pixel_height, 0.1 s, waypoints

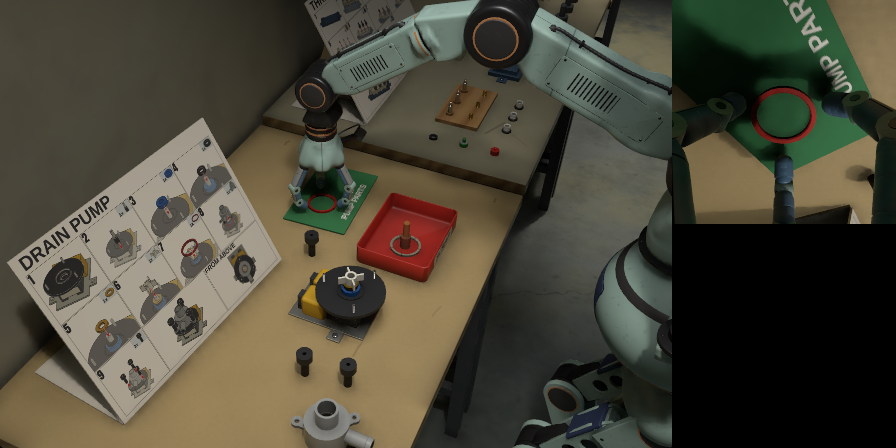R -24 948 1185, 0 100 0, 6 0 -100, 69, tips 0 -43 146, 37 21 146, -37 21 146. Base. Camera 976, 0 65 76, 100 -1 0

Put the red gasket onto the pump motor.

R321197020500500500501t500499500i500500500m499501500 B500500500
